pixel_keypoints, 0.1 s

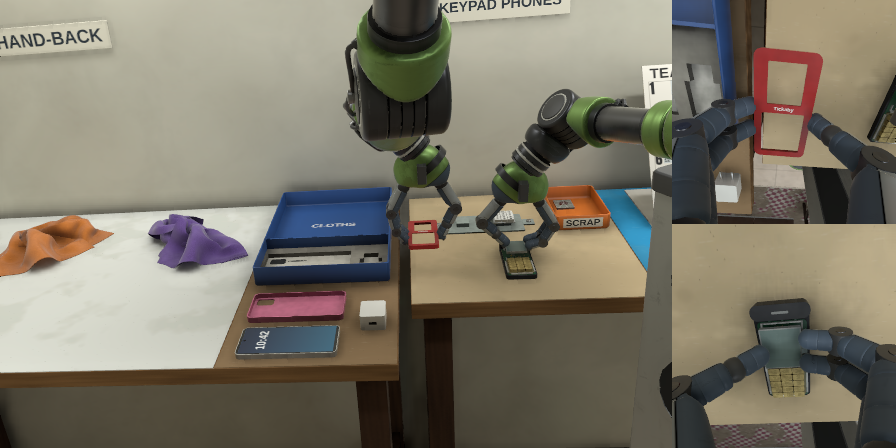R 310 39 1219, 5 91 41, 99 -1 -11, 23, tips 0 -20 129, 12 20 131, -12 20 131. L 149 13 1200, 9 91 40, 99 -4 -12, 43, tips 0 29 145, 12 -31 146, -12 -31 146. Base. Camera 573, -9 -91 -40

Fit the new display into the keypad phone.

R683437499670534498687534500t500505498i500497499m500496499 L584411500601509501572511499t500466486i500533487m500533488 B500500500
